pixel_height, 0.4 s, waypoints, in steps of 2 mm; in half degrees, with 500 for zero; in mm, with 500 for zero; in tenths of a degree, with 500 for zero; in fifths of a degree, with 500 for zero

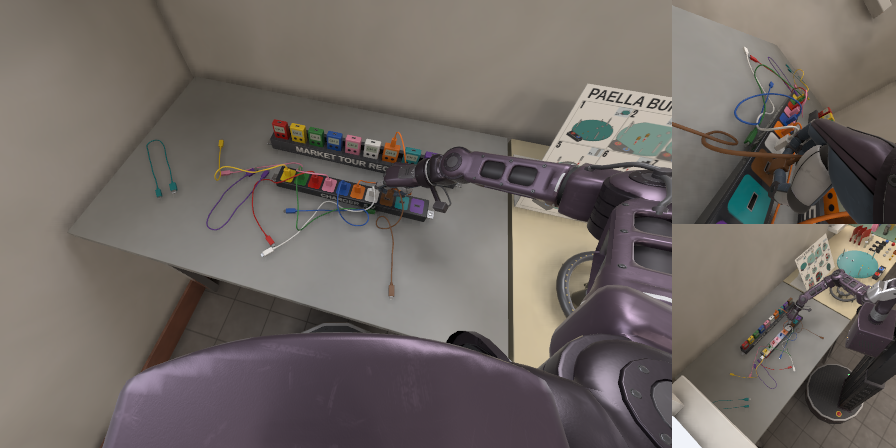R 138 585 388, -8 98 17, -96 -12 26, 6, tips 14 26 91, 15 50 92, 5 37 52, -9 36 47, -19 35 42. Base. Head 0 63. Camera 1432, 0 89 45, 100 0 0

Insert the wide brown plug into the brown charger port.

R387193423500504500494t502521488i504480486m500500500r500500500l500500500 B500500500 E501500
